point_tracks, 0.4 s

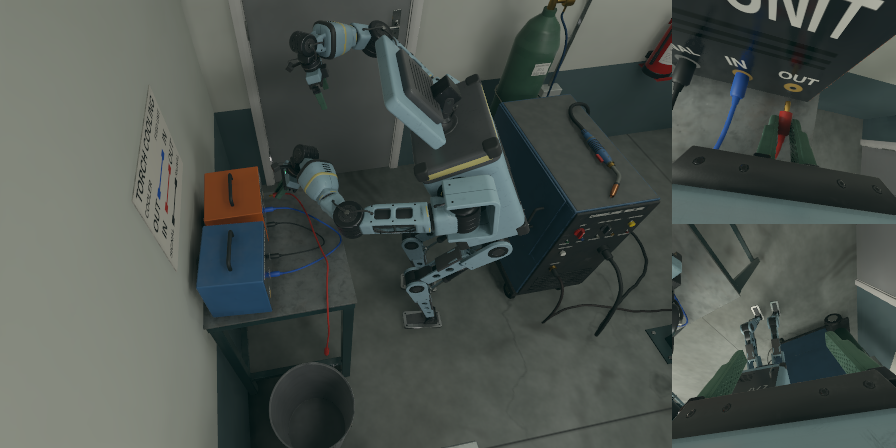R -41 -464 1491, 31 58 75, 3 -80 60, 110. L -217 -116 1554, -54 59 60, -20 -78 59, 17. Base. Camera 2049, -1 -60 -80
0: (311.9, 66.2, 1.401)
1: (322.7, 106.2, 1.452)
2: (324.4, 84.3, 1.531)
10: (292.6, 171.0, 1.481)
11: (277.0, 188.6, 1.565)
12: (278.1, 195.8, 1.543)
base: (0.000, 0.000, 0.000)

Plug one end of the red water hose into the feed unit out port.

0: (311.9, 66.2, 1.401)
1: (322.7, 106.1, 1.452)
2: (324.4, 84.2, 1.531)
10: (289.7, 170.2, 1.480)
11: (274.3, 189.4, 1.558)
12: (274.9, 193.4, 1.546)
